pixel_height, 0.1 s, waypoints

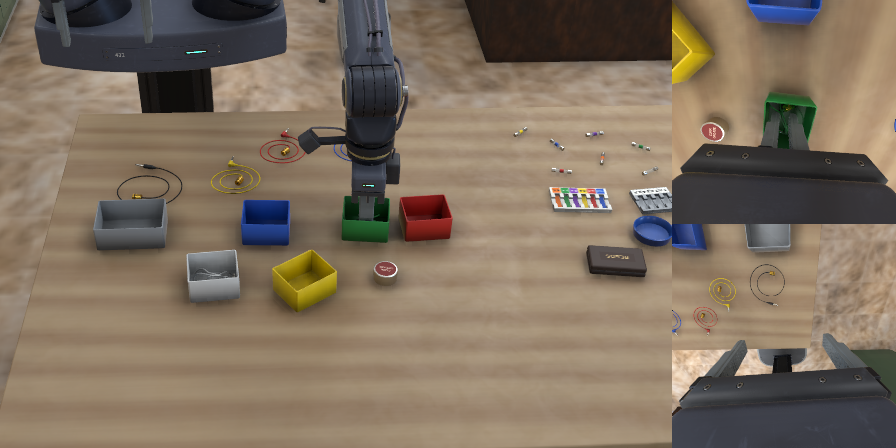R -331 711 1299, 0 100 0, -99 0 -12, 110. L 61 918 1125, 0 100 1, 3 -1 100, 13. Camera 942, 1 64 77, 100 -2 0

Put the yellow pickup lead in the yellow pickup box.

R106034231500500500500 L365218024500500500500
